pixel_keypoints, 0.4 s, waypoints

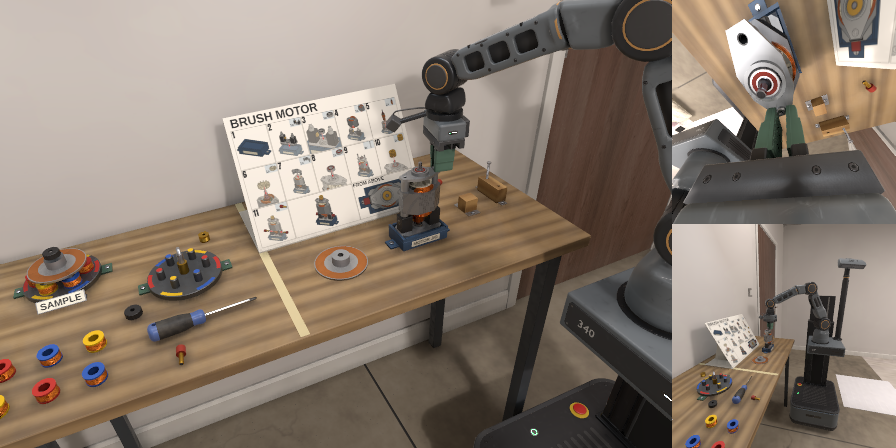R 219 -126 995, 7 83 55, -17 -53 83, 10. Base. Camera 634, -6 -83 -56

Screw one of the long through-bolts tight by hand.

R606327493600418489606405497 B500500500
